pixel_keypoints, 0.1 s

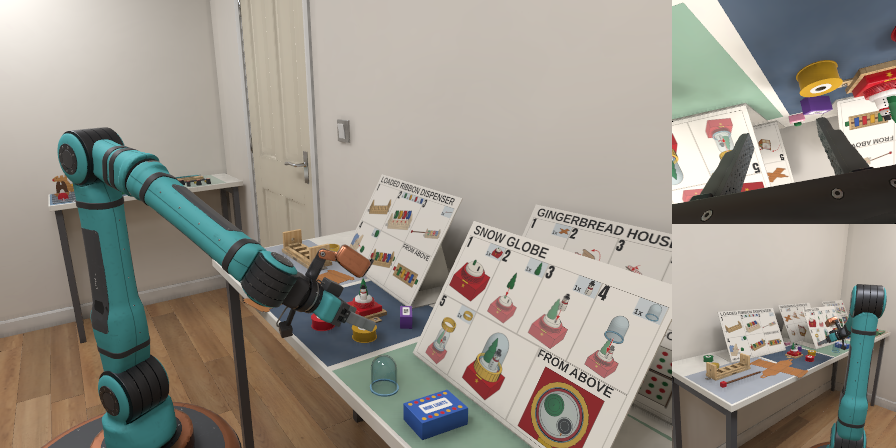R 47 193 1043, 76 41 51, -46 -22 86, 68. Camera 1366, -4 -96 -26

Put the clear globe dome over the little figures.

R468628466526685426516650448
